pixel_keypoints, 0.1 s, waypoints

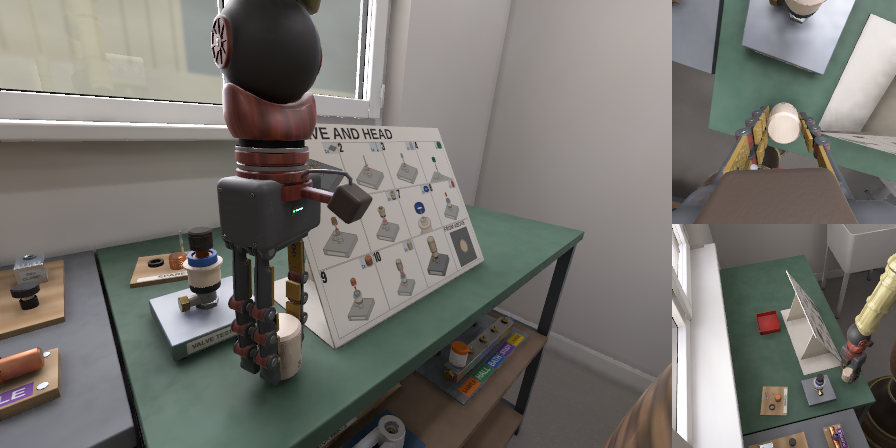R -62 126 330, -3 95 31, 47 -26 84, 46. Base. Camera 1046, 4 -95 -31

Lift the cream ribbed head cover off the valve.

R440534511419720497463657523 B500499500
